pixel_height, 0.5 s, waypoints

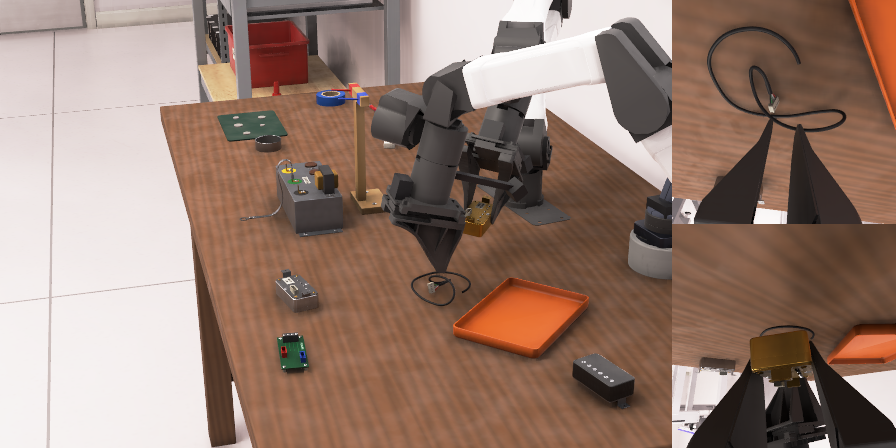R 195 640 1527, -35 77 -54, 90 12 -43, 38. L 124 655 1392, -25 97 -5, 20 1 -98, 18. Camera 706, -1 39 92, 100 3 0

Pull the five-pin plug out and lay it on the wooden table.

R496237064499500499490 L425245122500499502500
